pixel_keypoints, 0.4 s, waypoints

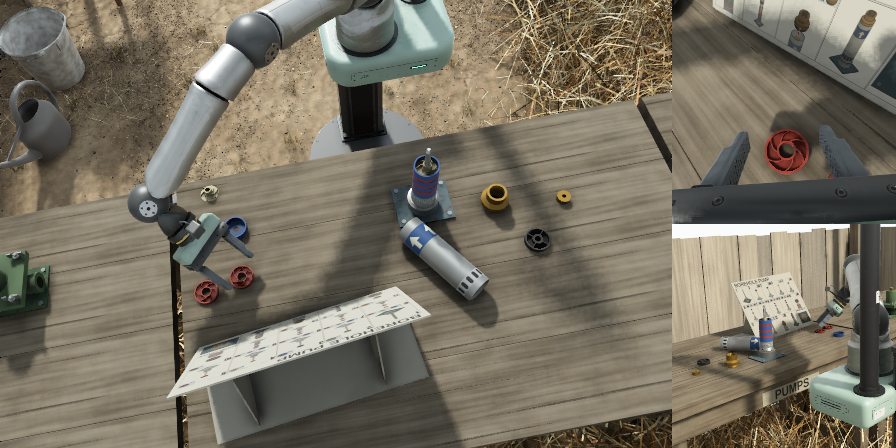R -205 93 1179, 67 60 43, -48 80 -36, 70. Base. Camera 1124, -8 -45 -89

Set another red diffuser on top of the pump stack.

R360524521 B500500500
